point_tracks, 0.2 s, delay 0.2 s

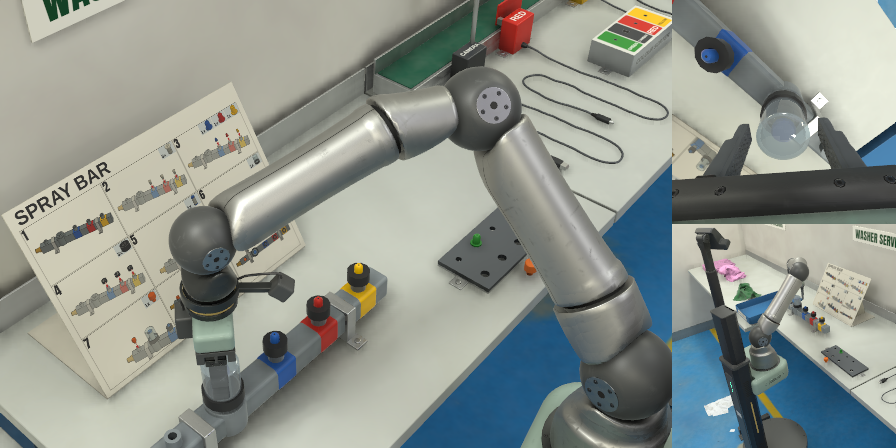R -150 184 1169, -1 74 67, 14 66 -74, 68. Base. Camera 1047, 0 -75 -67
0: (210.4, 302.0, 1.089)
1: (216.8, 340.0, 1.201)
2: (220.1, 393.0, 1.137)
base: (0.000, 0.000, 0.000)

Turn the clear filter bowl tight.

0: (210.4, 302.1, 1.088)
1: (218.0, 347.4, 1.192)
2: (218.8, 385.0, 1.146)
